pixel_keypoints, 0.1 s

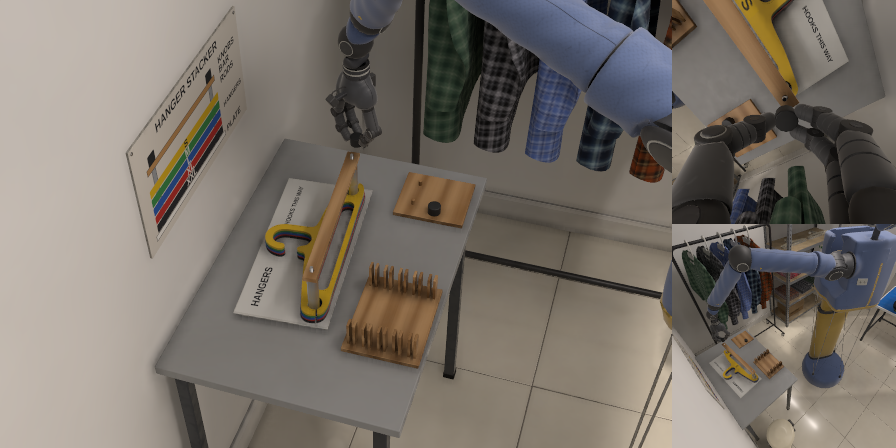R 51 -205 2363, 3 71 71, -62 -54 57, 19, tips 0 -21 175, 15 22 177, -15 19 178. Base. Camera 2504, -3 -71 -71

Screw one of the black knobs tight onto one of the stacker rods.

R517313500521378502515370498t500525489i500478491m500479492 B500500500
